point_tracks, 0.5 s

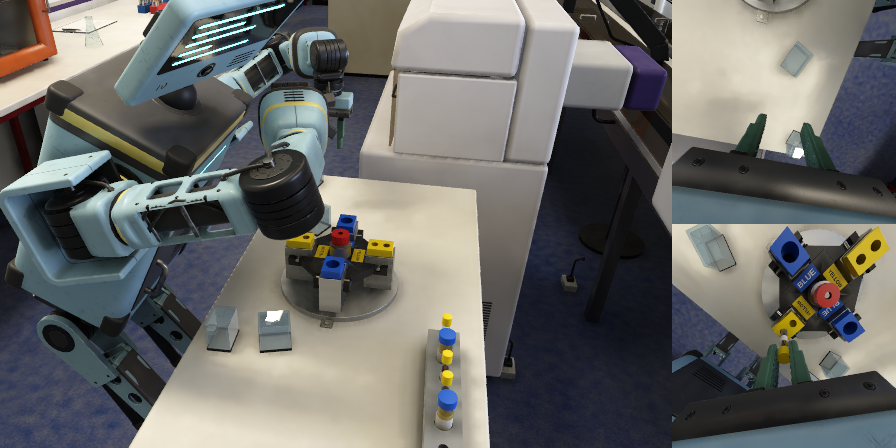R -83 -43 1111, -1 85 52, 75 35 -56, 15. L -20 -199 1354, -2 86 51, -98 -11 15, 48. Base. Camera 727, 1 -86 -52
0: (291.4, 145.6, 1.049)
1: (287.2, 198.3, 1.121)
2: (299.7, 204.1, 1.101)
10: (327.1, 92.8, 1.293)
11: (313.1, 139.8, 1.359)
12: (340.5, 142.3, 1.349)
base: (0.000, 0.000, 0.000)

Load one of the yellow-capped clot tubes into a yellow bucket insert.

0: (291.7, 163.9, 1.069)
1: (288.6, 215.1, 1.139)
2: (298.8, 220.1, 1.123)
10: (327.2, 92.8, 1.293)
11: (313.1, 139.8, 1.359)
12: (340.5, 142.3, 1.349)
